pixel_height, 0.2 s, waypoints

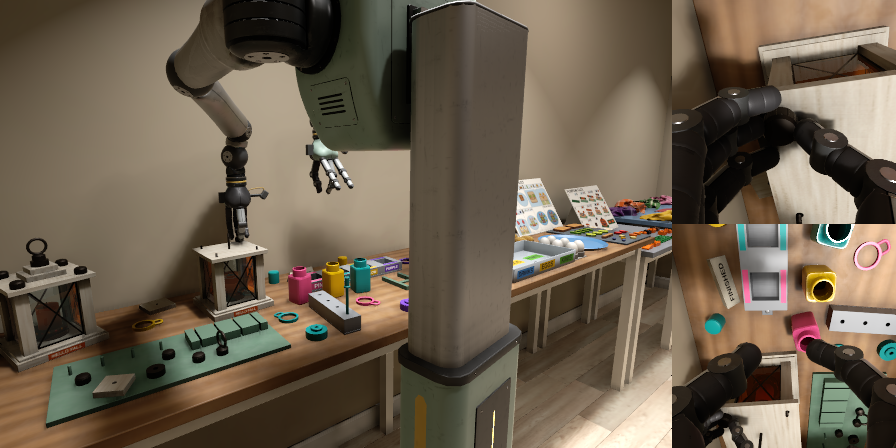R -40 103 1161, 0 100 -1, 61 -1 -79, 29, tips 0 -24 145, 23 103 129, 0 23 146, -23 101 131. L -297 235 1119, 0 100 0, 42 0 -91, 18, tips 0 16 144, 23 -11 144, 0 -20 147, -23 -9 144. Base. Camera 426, 0 18 98, 100 2 0

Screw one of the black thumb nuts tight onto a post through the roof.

R323187323500500500501t500499500i500499500m500500500r500503497 L238234191500557500485t500490497i500501499m500513496r500501499 B500500500
